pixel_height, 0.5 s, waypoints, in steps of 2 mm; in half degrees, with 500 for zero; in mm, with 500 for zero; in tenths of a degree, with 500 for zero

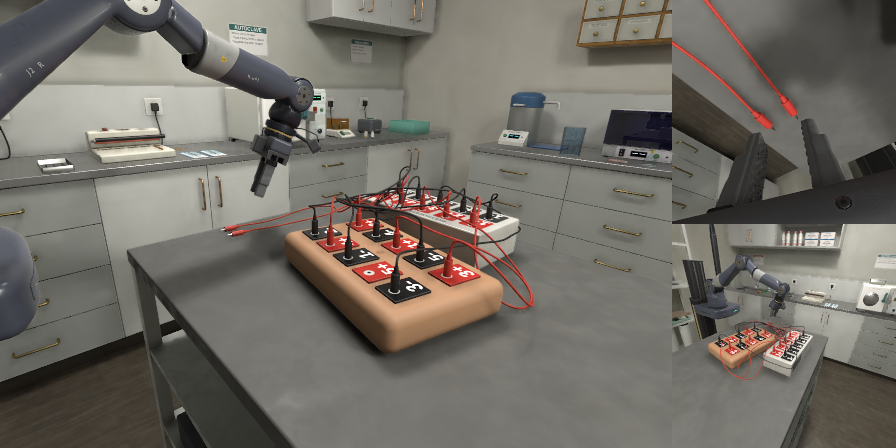R -171 219 830, -36 92 -19, 40 -3 -92, 31. Base. Camera 1170, 1 34 94, 100 -2 0

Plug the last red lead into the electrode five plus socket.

R258209451490496531500 B500500500
